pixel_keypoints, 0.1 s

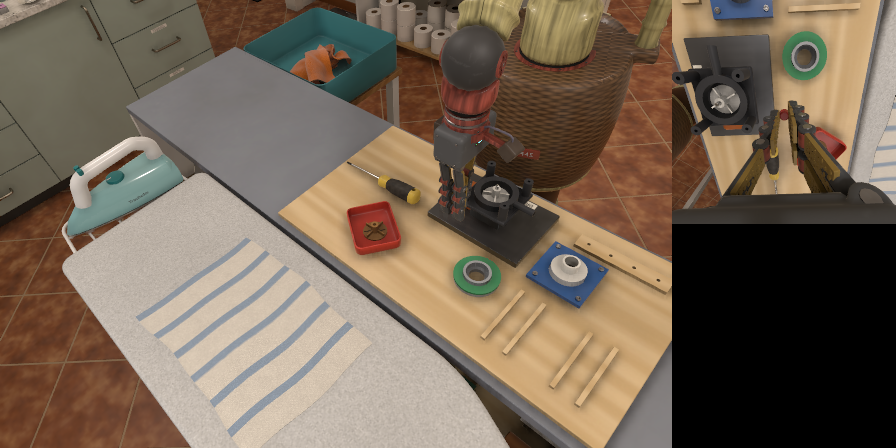R 212 -36 836, 11 66 75, -71 58 -40, 12. Camera 747, -12 -65 -75

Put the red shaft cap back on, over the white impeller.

R650343479645422479638433485
